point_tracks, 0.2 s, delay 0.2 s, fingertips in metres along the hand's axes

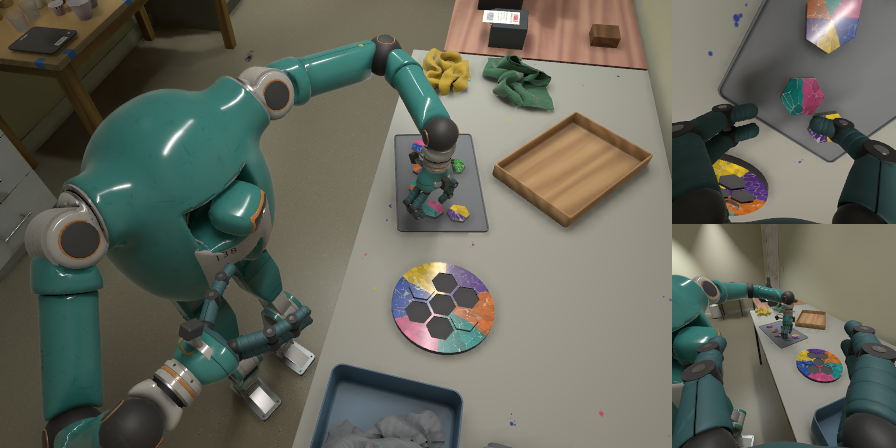R -107 104 685, 59 -62 52, 81 40 -44, 126, tips 0 -75 146, 12 74 147, -12 74 147. L 232 -40 1154, 7 62 78, 85 -45 28, 51, tips 0 35 132, 12 -34 133, -12 -34 133. Base. Camera 937, -6 -62 -78
0: (201.2, 356.8, 0.623)
1: (226.6, 271.7, 0.717)
2: (300.4, 318.5, 0.654)
3 thumb: (0.000, -0.075, 0.146)
4 index: (0.012, 0.074, 0.147)
5 middle: (-0.012, 0.074, 0.147)
10: (434.1, 172.2, 1.060)
11: (440.8, 200.4, 1.164)
12: (417.8, 213.2, 1.144)
13 thumb: (0.000, 0.035, 0.132)
14 index: (0.012, -0.034, 0.133)
15 middle: (-0.012, -0.034, 0.133)
base: (0.000, 0.000, 0.000)

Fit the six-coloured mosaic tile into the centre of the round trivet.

0: (201.1, 356.5, 0.622)
1: (226.5, 271.7, 0.717)
2: (300.3, 318.2, 0.653)
10: (424.5, 147.5, 1.120)
11: (430.6, 175.5, 1.226)
12: (410.2, 188.5, 1.202)
14 index: (0.012, -0.033, 0.132)
15 middle: (-0.012, -0.033, 0.132)
